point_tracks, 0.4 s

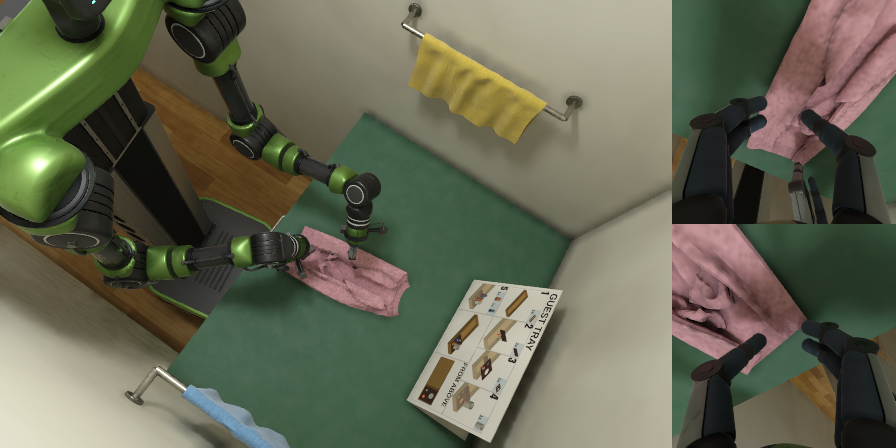R -123 106 1341, -9 33 94, -90 38 -22, 39, tips 0 -28 146, 12 27 147, -12 27 147. L 44 55 1338, -9 34 94, -5 94 -34, 37, tips 0 28 146, 12 -27 147, -12 -27 147. Base. Camera 2170, 9 -33 -94
0: (292.9, 247.9, 1.228)
1: (302.0, 255.4, 1.347)
2: (283.6, 263.3, 1.334)
3: (0.000, -0.028, 0.146)
4: (0.012, 0.027, 0.147)
5: (-0.012, 0.027, 0.147)
10: (355.3, 228.6, 1.226)
11: (349.7, 251.4, 1.329)
12: (350.4, 232.7, 1.348)
13: (0.000, 0.028, 0.146)
14: (0.012, -0.027, 0.147)
15: (-0.012, -0.027, 0.147)
base: (0.000, 0.000, 0.000)

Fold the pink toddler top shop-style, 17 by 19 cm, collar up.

0: (290.8, 249.7, 1.226)
1: (300.6, 257.8, 1.344)
2: (281.1, 264.2, 1.333)
3: (0.000, -0.028, 0.145)
10: (339.7, 220.9, 1.232)
11: (337.1, 244.3, 1.335)
12: (334.7, 225.3, 1.354)
15: (-0.012, -0.026, 0.147)
